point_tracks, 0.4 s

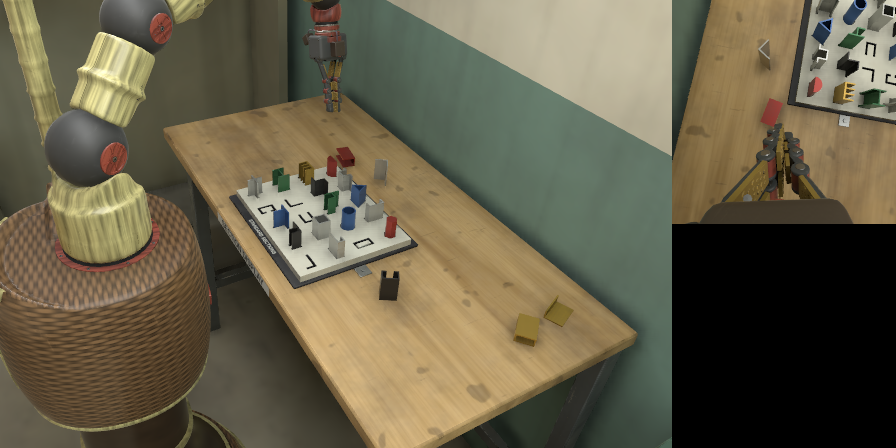R -12 -313 1589, 6 92 38, -74 29 -61, 0. Base. Camera 876, 4 -79 -61
0: (327.7, 57.3, 1.544)
1: (333.3, 103.5, 1.595)
2: (327.6, 104.8, 1.583)
base: (0.000, 0.000, 0.000)

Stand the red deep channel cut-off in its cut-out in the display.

0: (334.0, 73.1, 1.612)
1: (350.2, 117.0, 1.646)
2: (327.9, 119.8, 1.624)
